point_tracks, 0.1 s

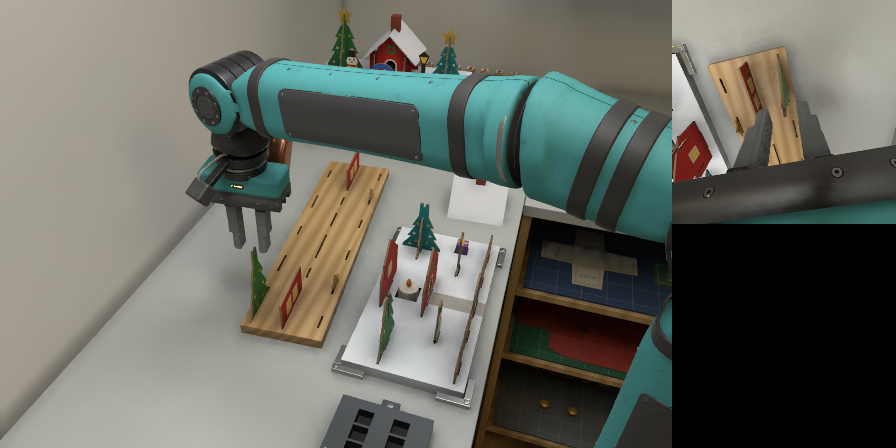R -118 23 866, 1 80 60, -96 -15 22, 26. Camera 1497, -1 -80 -60
0: (242.0, 166.5, 0.794)
1: (266.5, 241.8, 0.861)
2: (235.7, 236.8, 0.871)

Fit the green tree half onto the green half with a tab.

0: (243.5, 179.7, 0.805)
1: (267.5, 253.0, 0.872)
2: (237.1, 247.9, 0.882)
